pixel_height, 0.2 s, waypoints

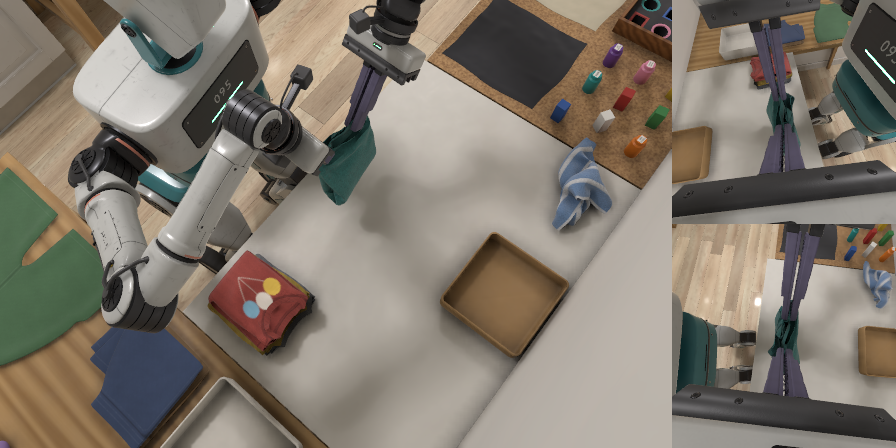R -104 835 444, 25 93 28, 74 0 -68, 3. L -49 834 506, -39 82 -43, -74 0 67, 4. Base. Camera 1065, -9 93 35, 100 10 0

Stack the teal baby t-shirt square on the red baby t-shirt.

R314161235500500500497 L346127237500499500498 B500500500
